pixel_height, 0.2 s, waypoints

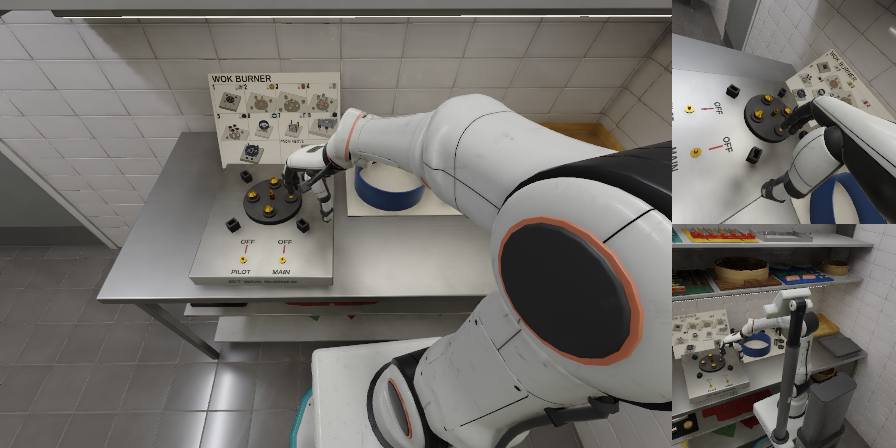R -68 563 506, -2 100 0, -66 -2 75, 111, tips 21 1 177, 33 133 178, 9 133 178, -14 57 94, -30 55 85. Base. Camera 711, 0 80 61, 100 0 0

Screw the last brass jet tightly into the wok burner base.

R345186147498537498503t500499500i500501500m500501500r500500500l500501500 B500500500
